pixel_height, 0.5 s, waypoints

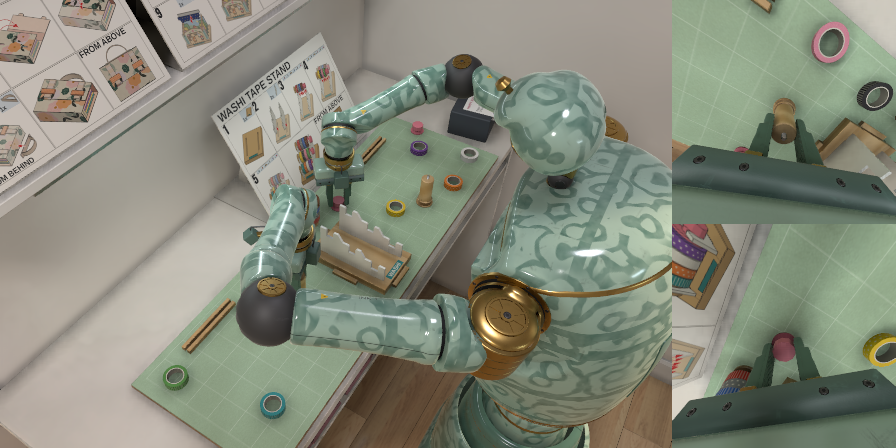R 10 1014 1029, 0 100 0, 98 0 18, 28. L -72 973 753, 0 100 -1, 25 0 97, 28. Base. Camera 1048, 0 73 68, 100 0 0

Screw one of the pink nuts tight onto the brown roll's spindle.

R331183093500485500490 L297271099500499500472 B500500500
